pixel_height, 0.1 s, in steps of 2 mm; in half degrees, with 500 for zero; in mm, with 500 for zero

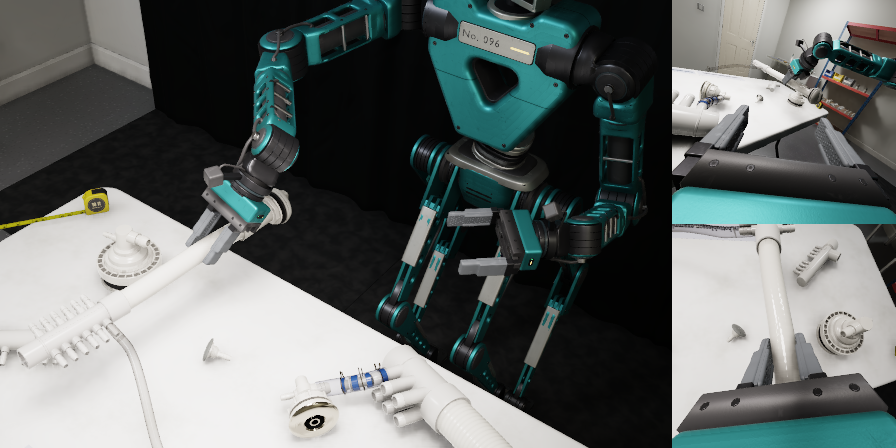R -199 840 981, -57 76 -30, -72 -28 63, 33. L 226 827 995, -100 0 -9, -9 -17 98, 94. Camera 1729, 1 62 78, 100 -2 0

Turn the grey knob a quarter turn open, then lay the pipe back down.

R186254436501482500468 L460241451
